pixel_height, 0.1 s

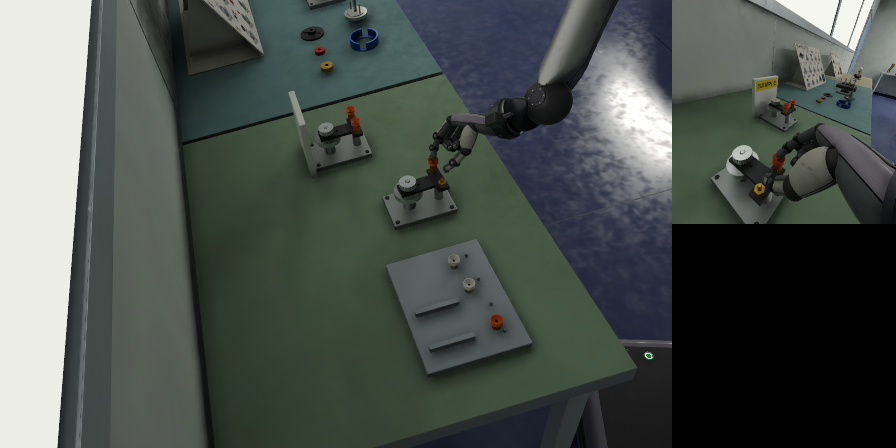R 75 724 772, -59 75 -30, -48 -2 88, 14, tips 13 21 104, 14 58 105, 5 36 62, -8 34 55. Base. Camera 817, -11 74 66, 99 15 0

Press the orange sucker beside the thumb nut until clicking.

R441161092498500497502t500500500i497501501m500500500r500500500 B500500500
